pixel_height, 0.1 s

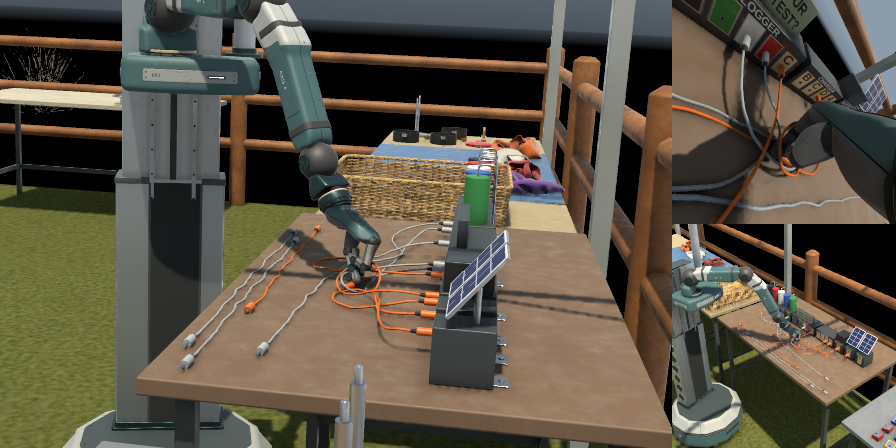R 60 481 1779, -8 99 -10, 78 0 -63, 0, tips 9 53 119, 19 38 119, 6 45 66. Base. Camera 498, 1 21 98, 100 -4 0

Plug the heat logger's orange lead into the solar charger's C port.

R356274023500500499501t509516491i503489492m500500499 B500500500
